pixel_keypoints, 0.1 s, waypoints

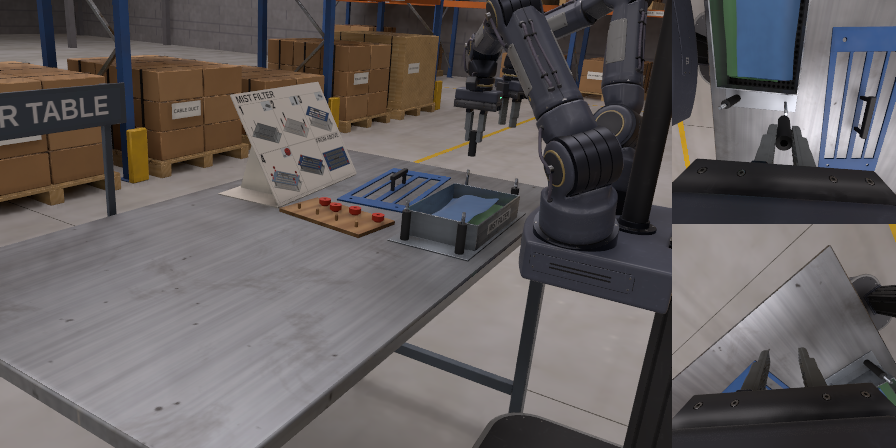R 497 -296 1834, -5 94 33, 39 32 -86, 38. L 356 -225 1633, -5 94 33, -85 -21 49, 19. Base. Camera 491, 5 -94 -33

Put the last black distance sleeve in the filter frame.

R675284500663344500675349500 L641301501631370499641373502 B500500500
